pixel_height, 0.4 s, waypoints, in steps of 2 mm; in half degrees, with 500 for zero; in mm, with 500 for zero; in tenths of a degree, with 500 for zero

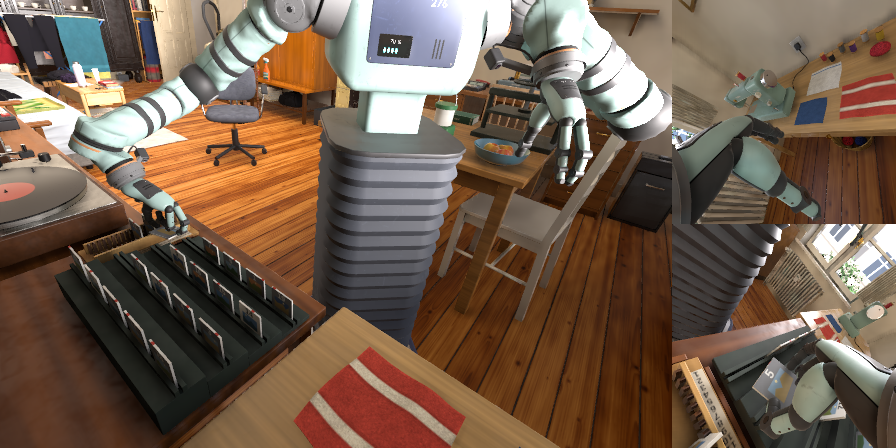R -311 391 564, 1 100 1, 93 0 -36, 28, tips 13 13 91, 13 69 91, 5 38 53. L 312 157 462, 0 100 0, -13 0 99, 81, tips 13 10 103, 18 -89 104, 3 -90 105. Base. Camera 1217, 4 52 85, 100 -7 0

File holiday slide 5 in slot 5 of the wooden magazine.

R185233403512459499485t500509498i501491498m500500500 L540162530500500500500 B500500500
